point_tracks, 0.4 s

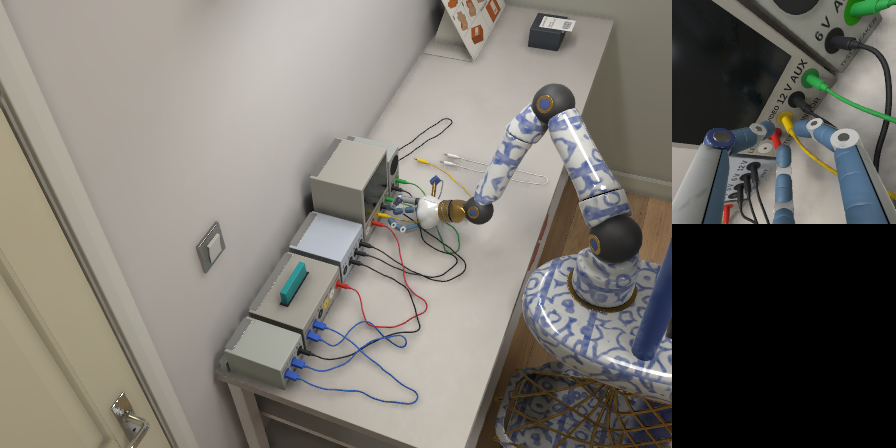R 160 -30 1985, -82 2 58, 40 74 54, 25, tips 0 -20 146, 18 10 146, -18 10 146. Base. Camera 2287, -8 -70 -71
0: (432.0, 210.8, 1.916)
1: (390.2, 206.1, 1.973)
2: (396.0, 218.3, 1.998)
3: (0.000, -0.020, 0.146)
4: (0.018, 0.010, 0.146)
5: (-0.018, 0.010, 0.146)
base: (0.000, 0.000, 0.000)

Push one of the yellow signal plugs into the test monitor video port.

0: (432.5, 222.0, 1.944)
1: (390.3, 210.8, 1.985)
2: (393.3, 222.8, 2.014)
4: (0.019, 0.010, 0.147)
